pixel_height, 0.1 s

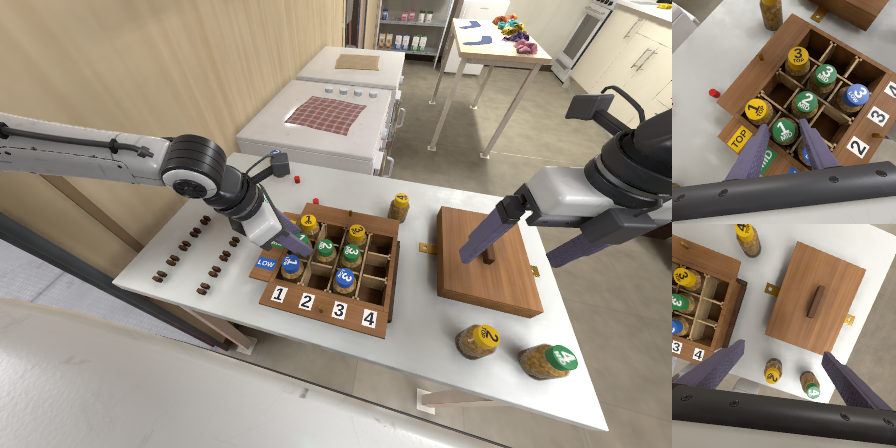R 277 314 189, 1 99 11, 100 0 -5, 128. L -79 414 288, 36 91 21, 50 0 -87, 51. Base. Head 15 51. Camera 501, 0 78 63, 100 0 0

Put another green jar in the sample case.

R511255188 L299239089 B500500500 E500500
